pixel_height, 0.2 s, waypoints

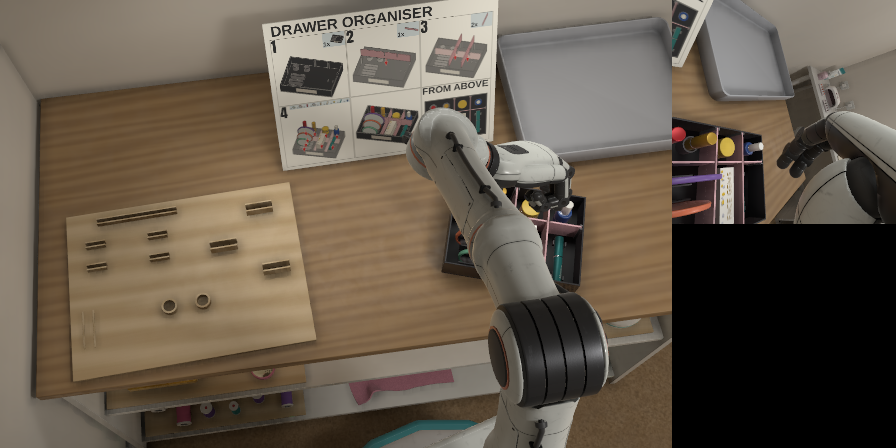R 313 1219 561, 29 88 -38, 80 -1 60, 90, tips 21 11 177, 33 122 178, 9 122 178, -14 57 94, -30 56 85. Base. Camera 1391, 0 91 41, 100 1 0

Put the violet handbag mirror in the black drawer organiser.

R531218175498471497501t500501500i500500500m500501500r500500500l500500500 B500500500
